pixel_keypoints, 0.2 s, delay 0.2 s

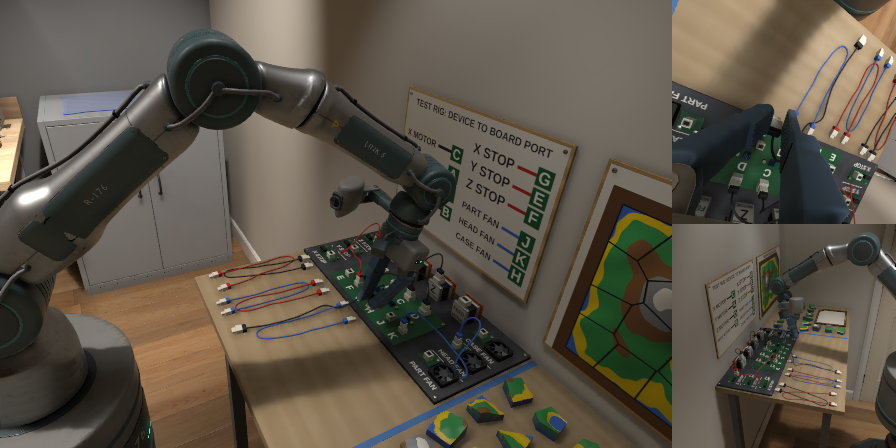R 60 136 847, -37 84 41, -59 -55 60, 15. Base. Camera 628, 5 -87 -49

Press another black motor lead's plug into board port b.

R556492550554566580548557569 B500500500
